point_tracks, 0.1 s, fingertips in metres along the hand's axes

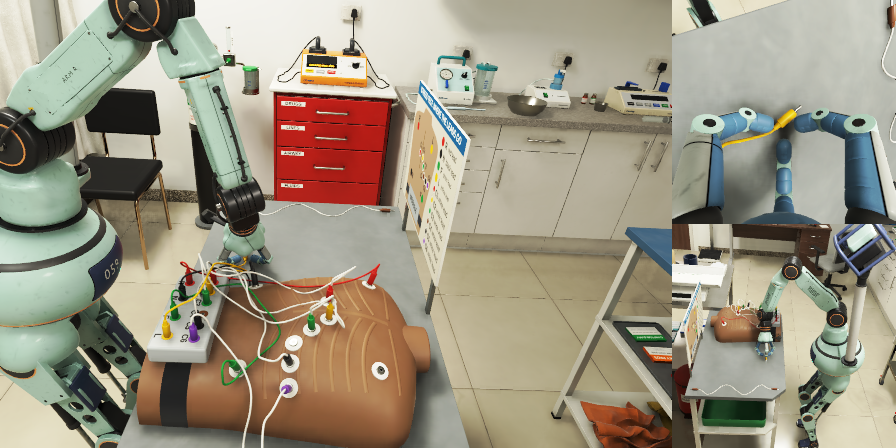R -214 76 1065, -13 49 86, 81 -44 38, 26, tips 0 -21 133, 18 10 133, -18 10 132. Base. Camera 631, 6 -86 -50
0: (242.9, 230.9, 0.961)
1: (236.6, 259.4, 1.056)
2: (253.6, 250.4, 1.073)
3 thumb: (0.000, -0.021, 0.133)
4 index: (0.018, 0.010, 0.133)
5 middle: (-0.018, 0.010, 0.132)
base: (0.000, 0.000, 0.000)

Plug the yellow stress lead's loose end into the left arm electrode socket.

0: (242.9, 233.7, 0.967)
1: (236.8, 261.8, 1.062)
2: (253.6, 252.8, 1.079)
base: (0.000, 0.000, 0.001)
